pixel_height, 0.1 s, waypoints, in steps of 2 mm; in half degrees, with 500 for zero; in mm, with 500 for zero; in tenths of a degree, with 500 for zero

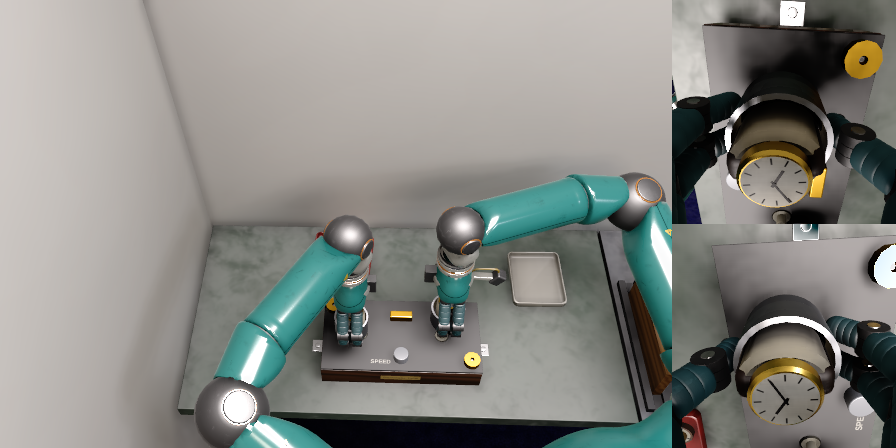R 149 1065 620, 0 100 0, -5 0 -100, 49, tips 0 -33 145, 12 33 146, -12 33 146. L -19 1054 600, 0 100 0, 5 1 100, 48, tips 0 32 145, 12 -34 147, -12 -33 146. Base. Camera 1963, -3 79 61, 100 4 0

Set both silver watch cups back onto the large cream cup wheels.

R442319448500501500485t500539483i500467489m500467489 L357320449500500500486t500462482i500534489m500533489 B500500500
